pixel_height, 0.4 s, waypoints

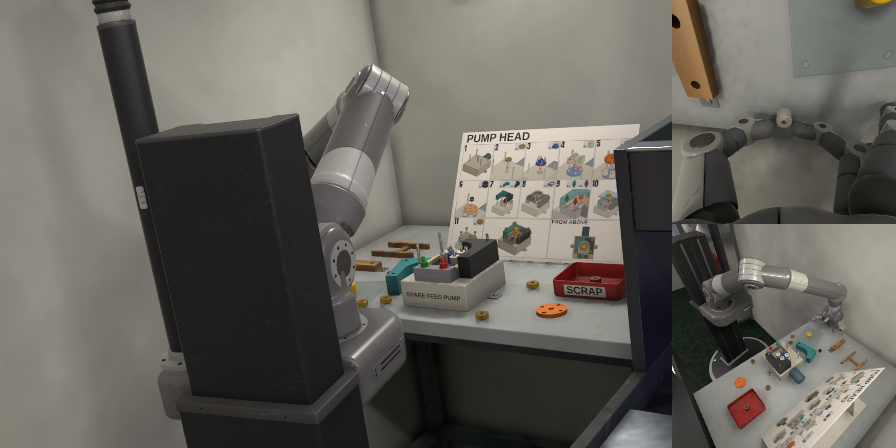R -149 572 1909, -15 98 9, -54 0 -84, 19, tips 0 -23 157, 30 122 159, 0 19 159, -30 123 159. Camera 597, -4 24 97, 99 16 0

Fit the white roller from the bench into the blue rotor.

R312272021500501500502t500500500i500503498m500502501r500503497
